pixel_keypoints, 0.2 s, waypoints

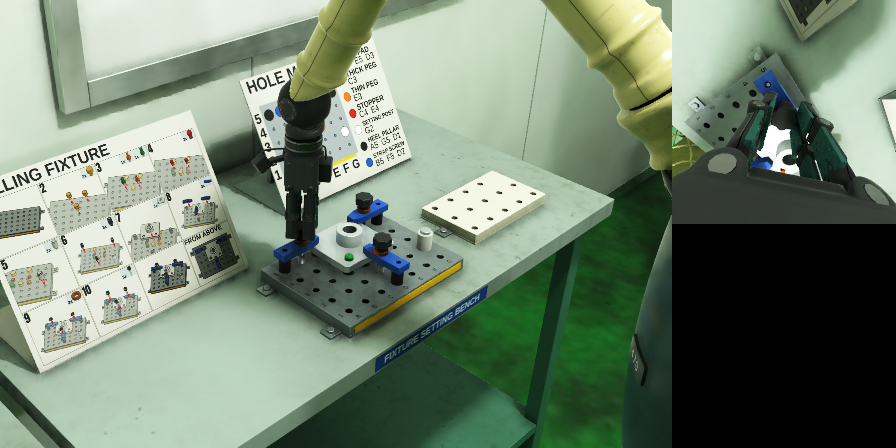R -60 -1 1532, -4 85 52, 9 -52 85, 29. Camera 913, 3 -85 -53

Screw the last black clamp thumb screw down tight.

R466407500461500510470495490
